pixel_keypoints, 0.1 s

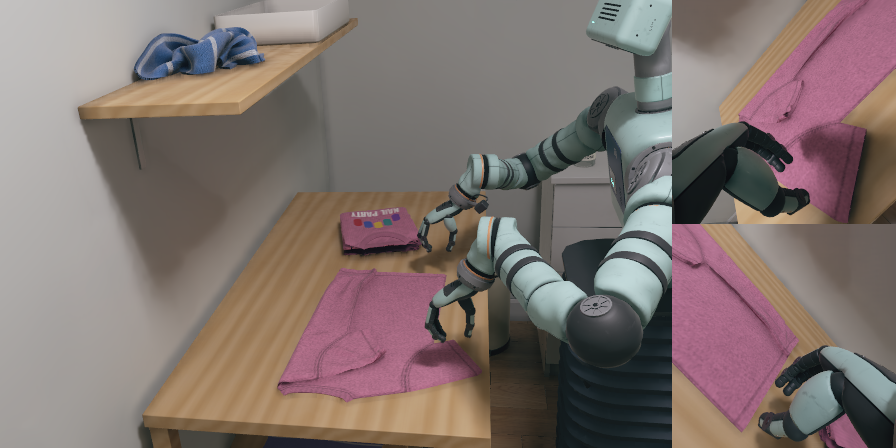R 236 53 1562, 8 92 38, -98 -1 22, 31, tips 13 18 104, 18 61 105, 3 62 105. L 212 194 1220, 21 92 34, 96 -12 -27, 31, tips 13 -17 105, 17 -61 105, 3 -61 106. Base. Camera 739, -8 -92 -38

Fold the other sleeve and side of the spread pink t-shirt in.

R600462501613535500588534501t500498500i500502500m500502500 L607573502633661501602664502t500502500i500498500m500498500 B500500500
